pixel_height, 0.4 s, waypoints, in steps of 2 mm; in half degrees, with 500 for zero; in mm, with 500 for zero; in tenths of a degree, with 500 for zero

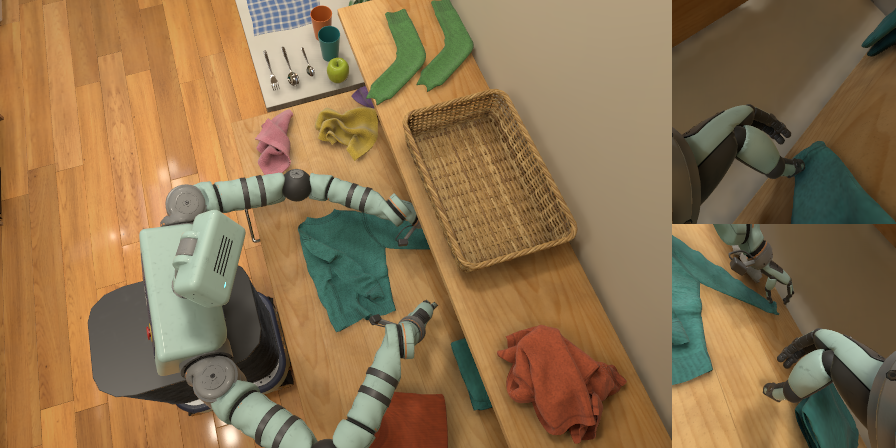R 172 1245 249, 6 100 7, 71 -9 70, 34, tips 13 16 105, 17 62 105, 4 62 105. L 299 1292 488, 58 81 -10, -80 59 14, 34, tips 13 -16 105, 18 -63 106, 3 -63 105. Base. Camera 2130, -3 93 38, 100 4 0

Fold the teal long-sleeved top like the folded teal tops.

R407307439495522506500t500499500i500500500m501500500 L412218457506504533500t500500500i500500500m500500500
